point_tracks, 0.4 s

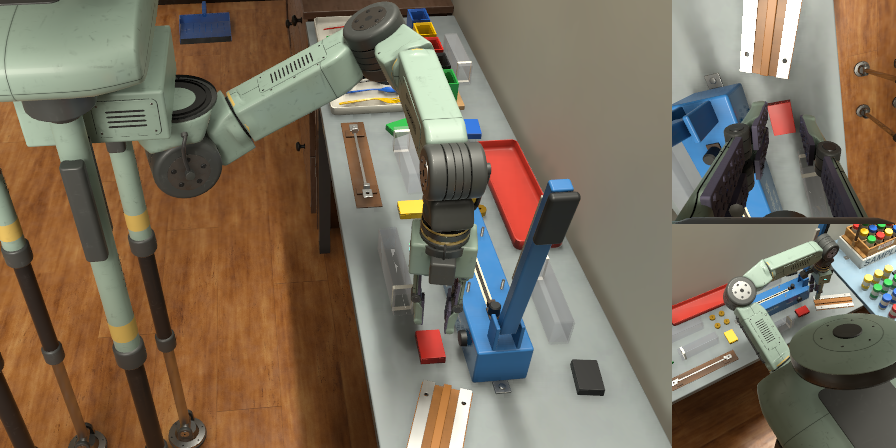R 138 124 1063, 0 76 65, -99 -7 8, 30. Base. Camera 921, 1 -76 -66
0: (441.7, 248.2, 0.985)
1: (451.5, 313.0, 1.061)
2: (415.9, 310.0, 1.065)
base: (0.000, 0.000, 0.000)

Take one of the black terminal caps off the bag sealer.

0: (483.5, 214.2, 1.024)
1: (490.2, 278.3, 1.101)
2: (456.3, 279.6, 1.099)
